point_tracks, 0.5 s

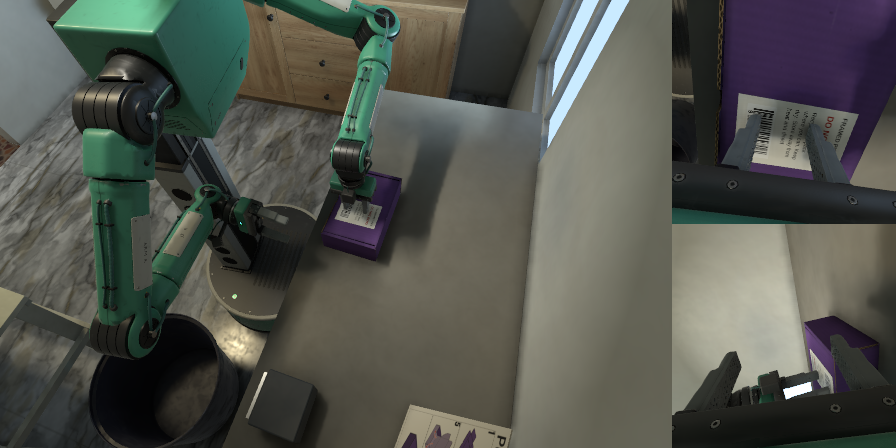R -131 15 989, 94 34 -10, -7 46 89, 90. L 55 -48 1085, 12 52 85, 93 24 -27, 46. Base. Camera 1812, -9 -51 -85
0: (239.6, 212.9, 1.001)
1: (281.9, 218.7, 0.940)
2: (283.9, 238.1, 1.038)
10: (351.5, 178.8, 0.984)
11: (366.3, 208.2, 1.076)
12: (343.8, 202.8, 1.094)
base: (0.000, 0.000, 0.000)

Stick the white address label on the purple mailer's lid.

0: (239.5, 212.4, 1.001)
1: (281.8, 218.2, 0.940)
2: (283.8, 237.7, 1.038)
10: (354.3, 172.9, 1.000)
11: (368.8, 202.4, 1.092)
12: (346.6, 197.2, 1.111)
